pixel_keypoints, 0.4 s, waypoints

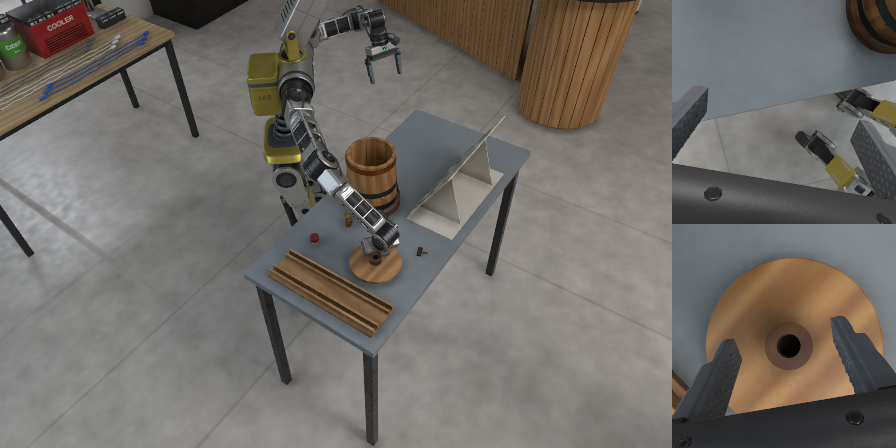R 132 83 1853, -9 24 97, 95 -26 16, 70. L 191 -564 2106, 22 85 48, -87 39 -29, 110. Base. Camera 1499, -6 -68 -73

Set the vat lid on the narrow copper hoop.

R544524501527541501550531501 L543231500534286500563270500 B500500500
